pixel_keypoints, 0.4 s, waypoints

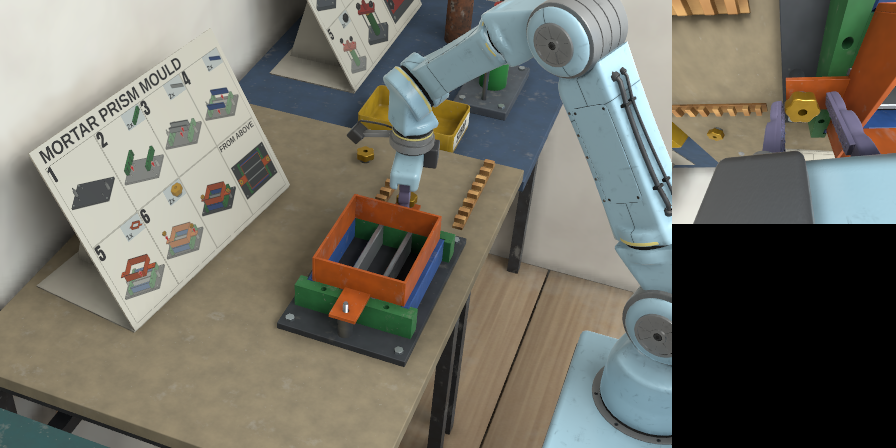R 116 -54 1690, -2 78 62, -19 61 -77, 42. Camera 1893, 2 -78 -63

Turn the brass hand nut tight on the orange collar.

R569354501559431501571464501
